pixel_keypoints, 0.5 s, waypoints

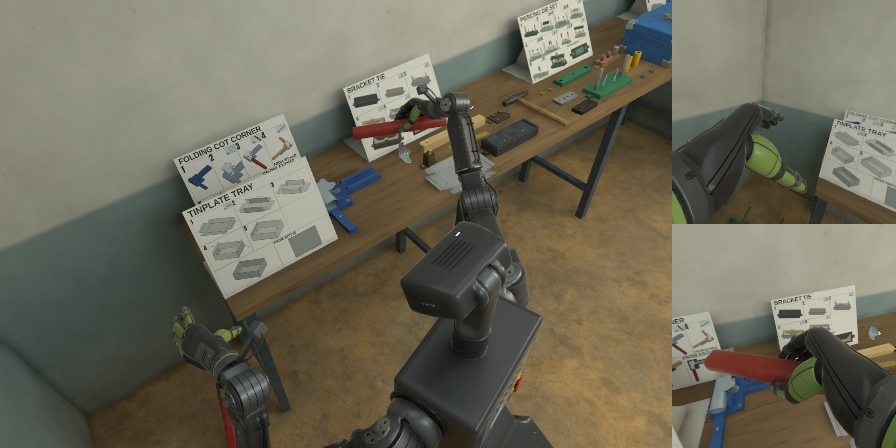R 205 -321 1527, -60 53 59, -4 -76 65, 36, tips 15 21 124, 21 71 125, 3 73 125, -12 72 121, -27 73 109. L -264 206 1002, -9 -18 98, 93 33 15, 96, tips 15 12 123, 21 -106 124, 4 -106 125, -13 -107 122, -28 -104 102. Base. Camera 1172, -9 -71 -70

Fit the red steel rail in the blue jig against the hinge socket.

R595363531569403536568391529t502527493i499487497m501491498r500497499l500499500 L364681500 B500500500
